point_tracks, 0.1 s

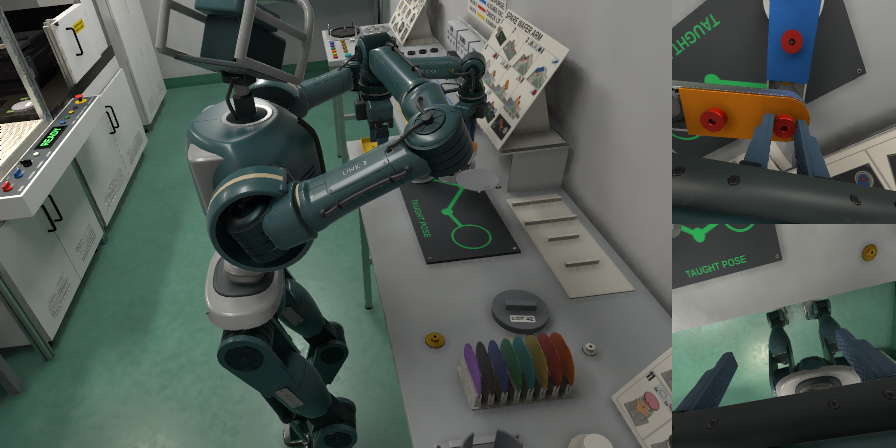R 92 -160 1059, 9 80 60, 8 59 -80, 110. L 372 -239 1400, 9 80 59, 61 -52 60, 23. Base. Camera 837, -9 -80 -60
0: (375.8, 94.6, 0.987)
1: (373.4, 134.3, 1.111)
2: (382.8, 163.1, 1.007)
10: (469.7, 98.1, 1.329)
11: (470.2, 135.2, 1.413)
12: (463.3, 141.6, 1.387)
base: (0.000, 0.000, 0.000)

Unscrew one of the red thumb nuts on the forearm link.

0: (375.6, 94.5, 0.988)
1: (373.3, 134.3, 1.111)
2: (382.6, 163.0, 1.007)
10: (469.5, 98.0, 1.330)
11: (466.2, 135.9, 1.412)
12: (466.6, 140.8, 1.389)
